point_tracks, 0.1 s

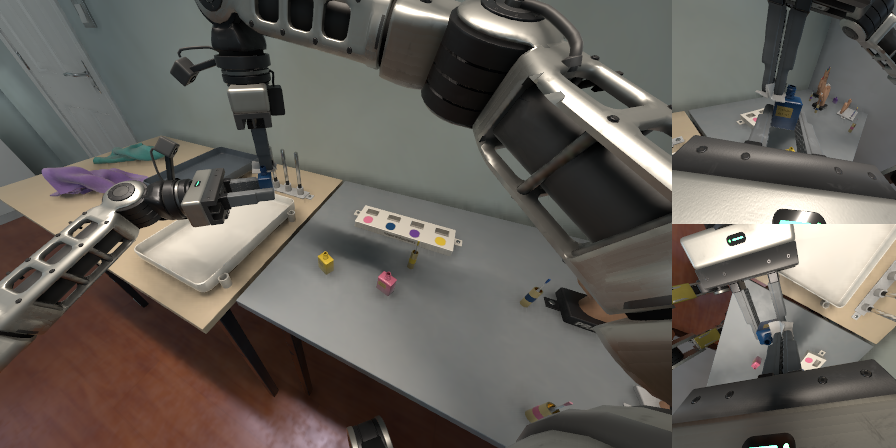R -124 -109 394, 0 76 65, -24 -63 74, 2. L -125 -64 405, 97 -15 19, 24 63 -74, 30. Base. Head -16 41. Camera 408, 0 -76 -65
0: (247.2, 80.9, 0.316)
1: (264.8, 163.6, 0.386)
2: (264.6, 158.3, 0.402)
10: (193.7, 196.4, 0.382)
11: (266.2, 195.0, 0.386)
12: (265.8, 180.7, 0.423)
base: (0.000, 0.000, 0.000)
head: (-0.278, 0.709)

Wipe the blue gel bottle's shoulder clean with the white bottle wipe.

0: (245.8, 81.5, 0.316)
1: (263.8, 163.8, 0.387)
2: (263.7, 159.0, 0.401)
10: (193.4, 195.9, 0.382)
11: (265.9, 192.9, 0.389)
12: (265.6, 181.4, 0.419)
head: (-0.277, 0.709)
